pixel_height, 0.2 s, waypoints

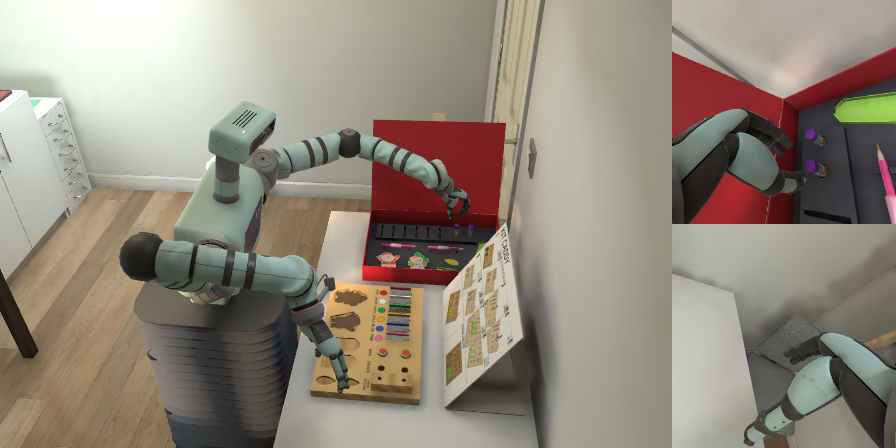R -49 966 830, 0 100 0, 53 0 -85, 81, tips 13 -10 103, 18 89 104, 3 90 105. L 341 1169 1626, -1 100 0, -88 -1 -47, 30, tips 12 -18 104, 18 -61 106, 3 -60 106. Base. Camera 1266, -2 59 81, 100 4 0

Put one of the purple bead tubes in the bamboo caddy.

R330368299 L456214094501500499501t500500500i500500500m500500500 B500500500
